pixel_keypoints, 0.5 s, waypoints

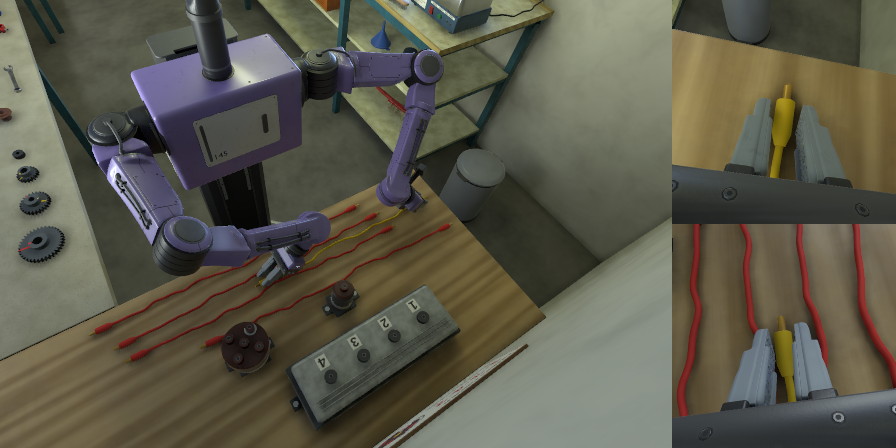R -193 147 1027, -65 67 37, -53 -74 42, 19. L 272 -79 1216, 55 7 84, 54 74 -41, 24. Base. Camera 988, 7 -53 -85

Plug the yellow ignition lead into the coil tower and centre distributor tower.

R455536514431585515426572511 L568456504587472502577454506 B500500500
